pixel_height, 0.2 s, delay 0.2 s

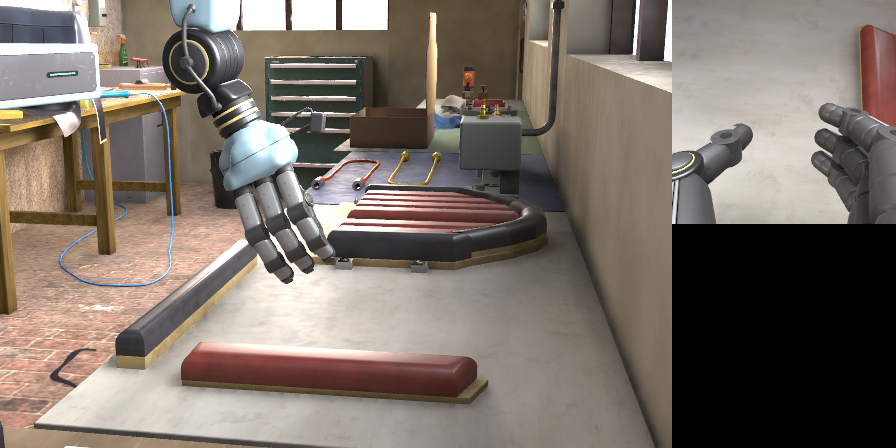R -37 278 1110, 47 88 -9, -16 -1 -99, 68, tips 0 -47 176, 30 45 178, 0 45 178, -30 44 178. Camera 394, 0 22 98, 100 0 0

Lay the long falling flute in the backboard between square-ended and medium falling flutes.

R296275107504500535501t500500500i500500500m500500500r500501500
